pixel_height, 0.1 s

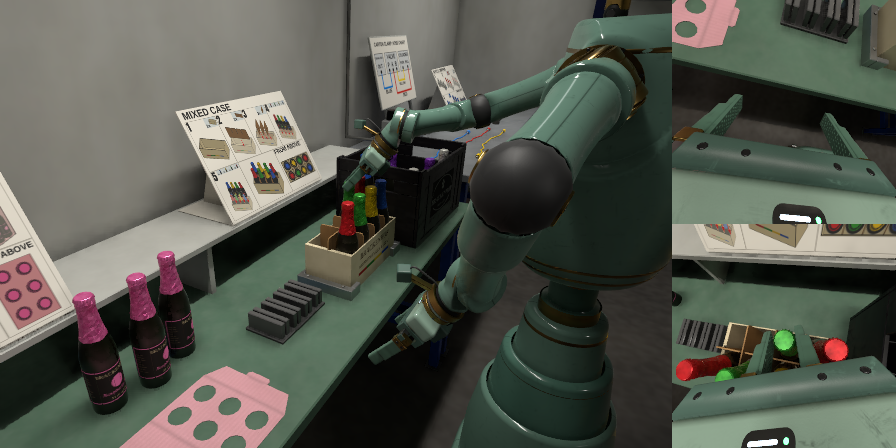R 37 387 1116, -64 76 9, 15 0 99, 30. L 104 526 661, -56 77 32, 49 -1 87, 110. Base. Camera 610, 0 41 91, 100 -1 0

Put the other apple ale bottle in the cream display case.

R348183221500500499512 L390336084
